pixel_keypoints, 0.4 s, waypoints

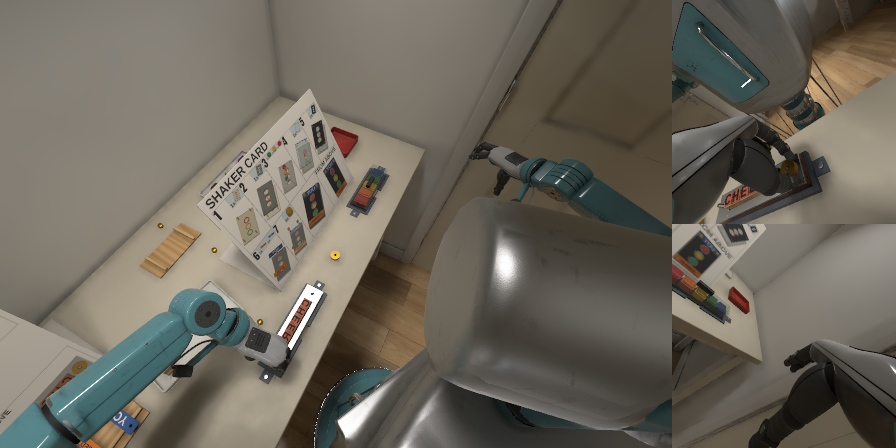R 405 -137 820, 1 18 98, -45 -88 17, 96, tips 15 -12 123, 21 106 124, 4 106 125. L -132 280 629, -5 54 84, -97 -22 9, 7, tips 10 -31 125, 23 -61 126, 7 -44 70. Base. Camera 1528, 4 -54 -84

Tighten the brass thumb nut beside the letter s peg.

R672396500t500500500i500500500m500500500 L427681502432697501441701502t493492499i504506498m500500499 B500500500
